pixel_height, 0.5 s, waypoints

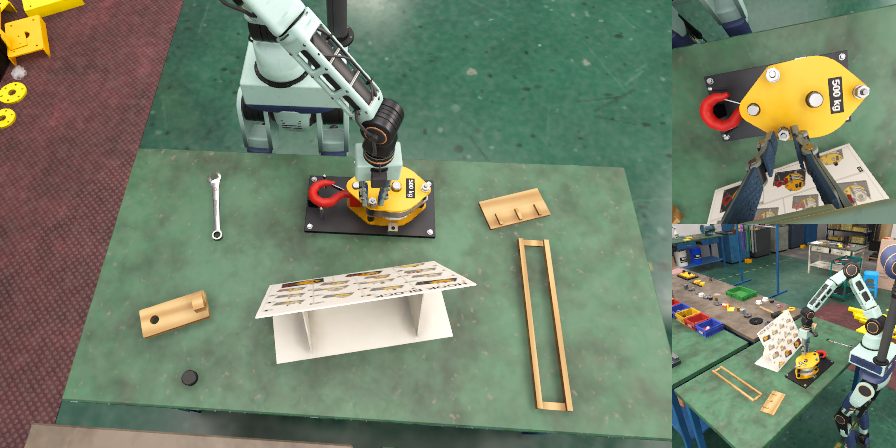R 69 958 539, -1 100 -1, 100 1 3, 27. Base. Camera 1096, -2 90 44, 100 2 0

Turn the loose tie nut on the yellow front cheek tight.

R372197138500501500486
